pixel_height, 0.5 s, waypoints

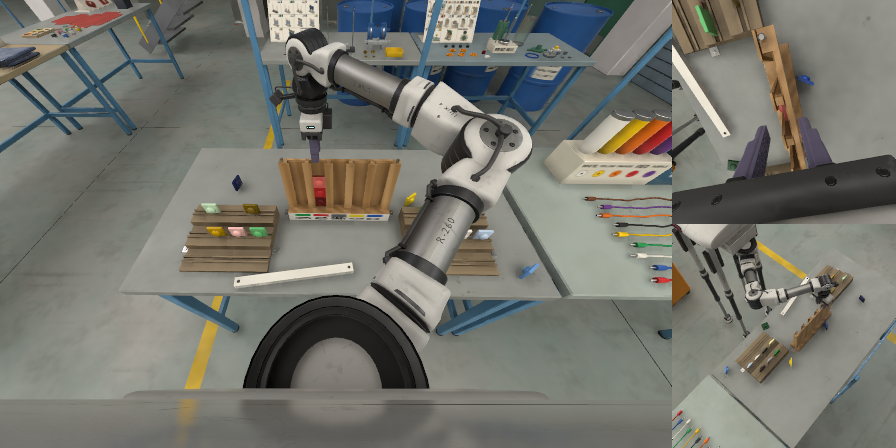R -55 381 510, 0 100 0, 2 0 100, 36. Base. Head 0 54. Camera 644, 0 81 58, 100 0 0

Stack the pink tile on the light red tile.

R277164260500500500500 B500500500
